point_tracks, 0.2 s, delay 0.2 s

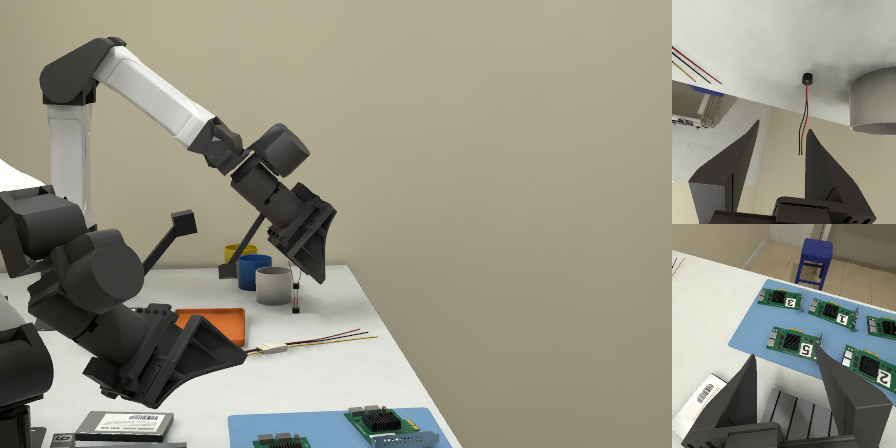R -123 134 1175, 70 56 44, 55 -4 -83, 75. L -39 77 1773, 68 63 37, -34 -18 92, 61. Camera 478, 1 -98 -19
0: (128.3, 289.2, 1.122)
1: (197.4, 348.0, 1.214)
2: (239.5, 353.4, 1.135)
10: (257.2, 223.6, 1.728)
11: (302.7, 266.0, 1.810)
12: (318.9, 277.4, 1.735)

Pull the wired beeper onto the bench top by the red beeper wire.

0: (128.3, 289.2, 1.122)
1: (197.4, 347.9, 1.214)
2: (239.5, 353.3, 1.135)
10: (243.1, 209.2, 1.711)
11: (289.5, 251.3, 1.799)
12: (307.1, 264.4, 1.711)
